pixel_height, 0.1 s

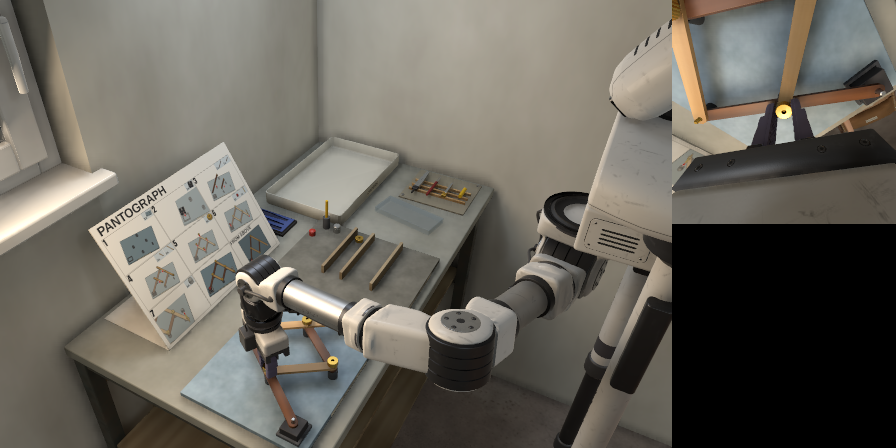R -125 867 733, 0 100 0, 49 0 -87, 21. Camera 928, 0 59 81, 100 -1 0

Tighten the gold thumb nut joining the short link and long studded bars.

R267365061499557500493
